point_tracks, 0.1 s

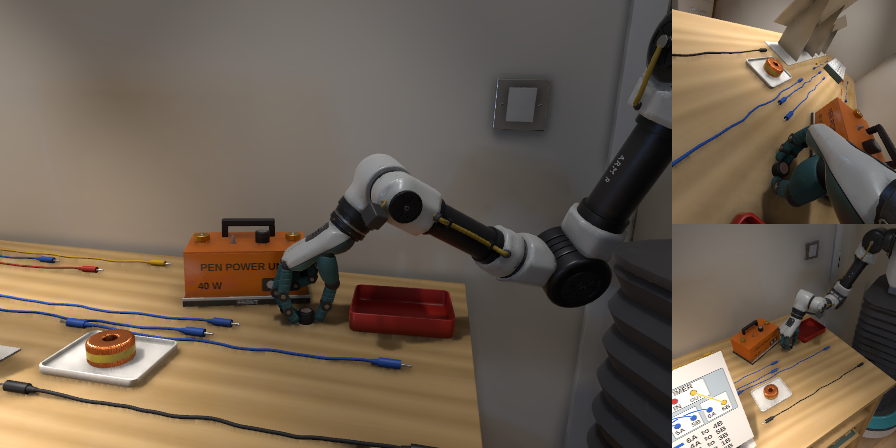R -43 132 745, -3 97 24, -100 -3 -1, 22, tips 14 29 124, 24 65 125, 7 66 125, -10 43 56, -22 42 51. Base. Camera 1138, 3 -97 -23
0: (307.2, 233.5, 0.717)
1: (320.2, 312.0, 0.746)
2: (291.8, 311.4, 0.745)
3: (0.014, 0.029, 0.124)
4: (0.024, 0.065, 0.125)
5: (0.007, 0.066, 0.125)
6: (-0.010, 0.043, 0.056)
7: (-0.022, 0.042, 0.051)
base: (0.000, 0.000, 0.000)

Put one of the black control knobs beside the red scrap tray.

0: (307.1, 233.6, 0.717)
1: (323.8, 312.3, 0.746)
2: (287.9, 311.4, 0.745)
3: (0.015, 0.023, 0.124)
4: (0.024, 0.071, 0.125)
5: (0.007, 0.071, 0.125)
6: (-0.010, 0.041, 0.060)
7: (-0.021, 0.040, 0.054)
